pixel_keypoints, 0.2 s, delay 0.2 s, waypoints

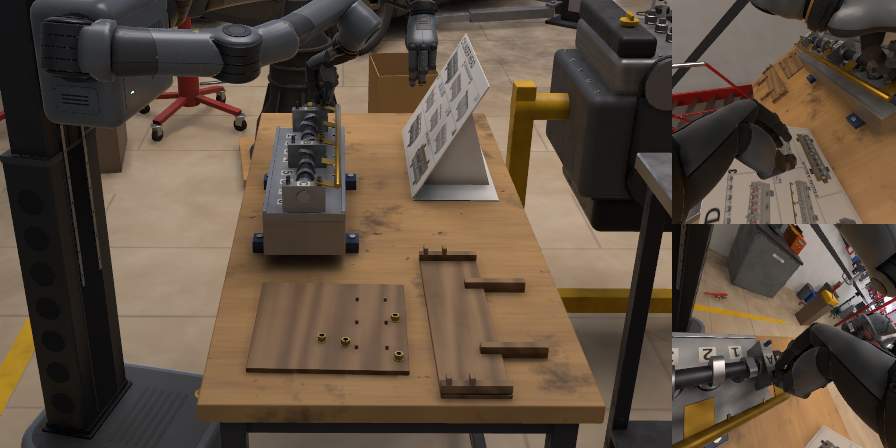R -29 -283 2062, 2 84 54, -70 -37 61, 4, tips 17 36 123, 24 57 124, 6 57 125, -14 43 57. L 179 -331 2068, 1 89 45, -2 -45 89, 20, tips 17 -29 123, 25 -65 125, 6 -65 124, -13 -40 67. Base. Camera 865, 0 -89 -45

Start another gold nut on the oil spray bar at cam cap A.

R484239501489316501484312500t500509497i500495498m500493497r500500500 L580201500577276498579283501t500500500i500501499m500501500r500500499 B500500500
